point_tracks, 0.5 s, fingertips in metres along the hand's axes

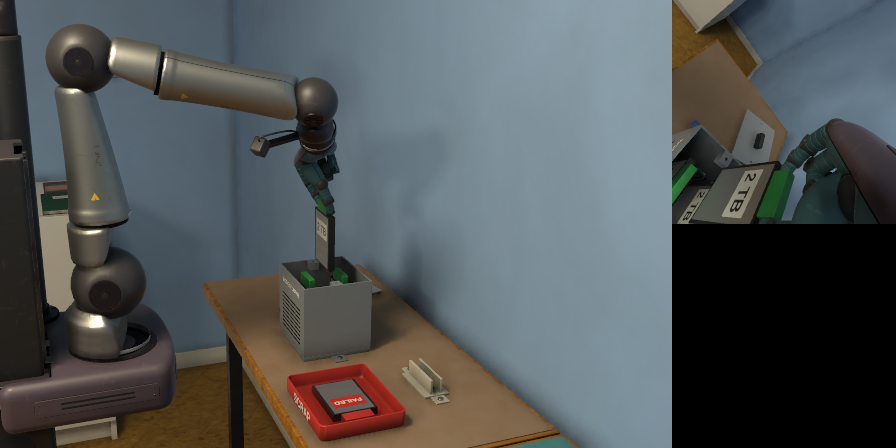R -22 -38 1442, 32 86 40, -36 -28 89, 27, tips 15 18 124, 14 75 125, 7 45 63, -10 43 56, -22 42 50. Camera 1493, 1 -96 -29
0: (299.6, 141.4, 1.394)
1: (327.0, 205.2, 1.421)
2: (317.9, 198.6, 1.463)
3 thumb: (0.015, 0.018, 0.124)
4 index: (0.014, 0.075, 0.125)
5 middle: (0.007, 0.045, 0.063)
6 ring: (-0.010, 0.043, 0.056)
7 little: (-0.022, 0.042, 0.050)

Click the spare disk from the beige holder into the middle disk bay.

0: (300.1, 141.1, 1.394)
1: (325.9, 203.8, 1.428)
2: (319.8, 199.4, 1.456)
3 thumb: (0.015, 0.044, 0.117)
4 index: (0.018, 0.048, 0.118)
5 middle: (0.007, 0.044, 0.064)
7 little: (-0.021, 0.042, 0.050)
